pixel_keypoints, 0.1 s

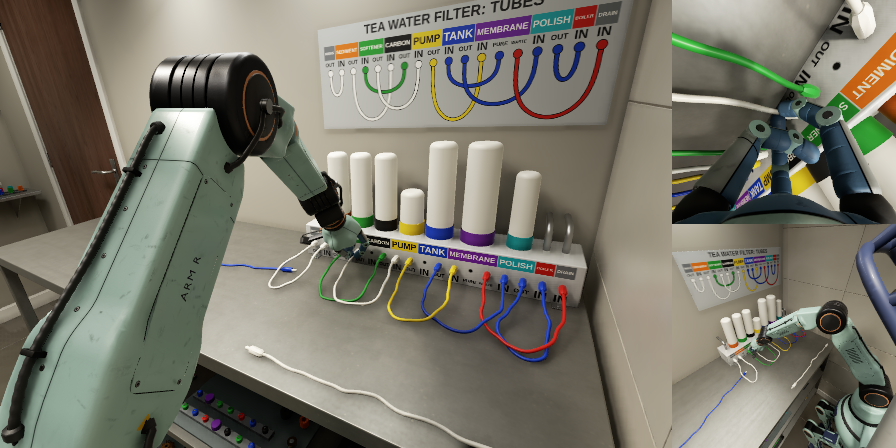R 49 78 872, 35 56 75, 37 -82 44, 15, tips 0 29 102, 9 -4 142, -8 -4 142. Base. Camera 430, -6 -93 -35

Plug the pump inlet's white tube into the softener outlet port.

R502505500514552498520532502t500500501i481501490m519499489 B500500500
